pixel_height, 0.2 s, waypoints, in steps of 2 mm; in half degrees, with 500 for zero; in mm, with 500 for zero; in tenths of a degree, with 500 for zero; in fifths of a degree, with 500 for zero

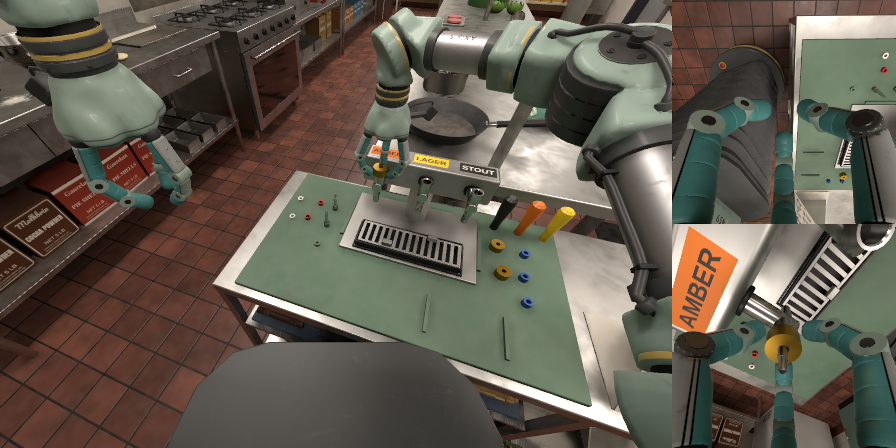R 102 369 500, 1 100 0, -27 0 -96, 38, tips 0 -27 147, 23 13 146, -24 13 146. L -228 237 270, 0 100 0, -17 0 99, 28, tips 0 22 147, 19 -11 146, -19 -11 146. Base. Head 0 48. Camera 1384, 0 75 67, 100 0 0

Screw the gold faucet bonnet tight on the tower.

R380166508500429500499t500501500i499500500m500500500 L161190573500500500499t500499500i500500500m500500500 B500500500
